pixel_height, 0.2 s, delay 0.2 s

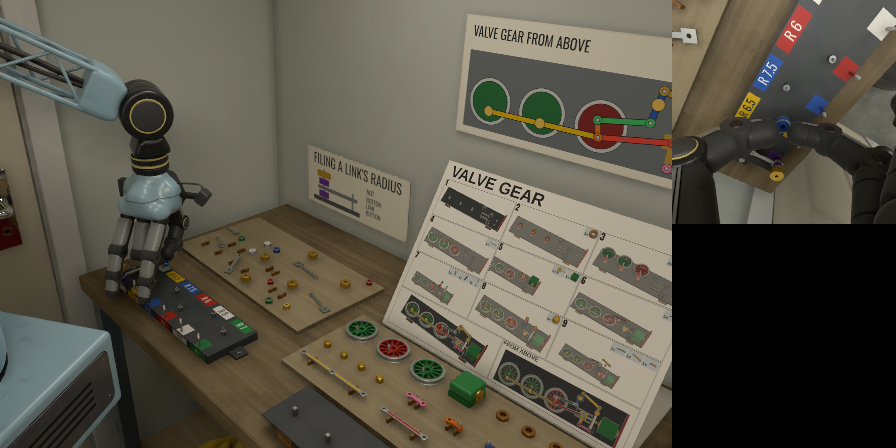R -302 535 941, 0 100 1, -29 1 -96, 6, tips 0 -17 158, 30 106 171, 0 13 160, -30 106 171. Base. Camera 612, 1 44 90, 100 -1 0

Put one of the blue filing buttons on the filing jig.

R145280064499500500494t500503499i500500500m500495498r500500500 B500500500
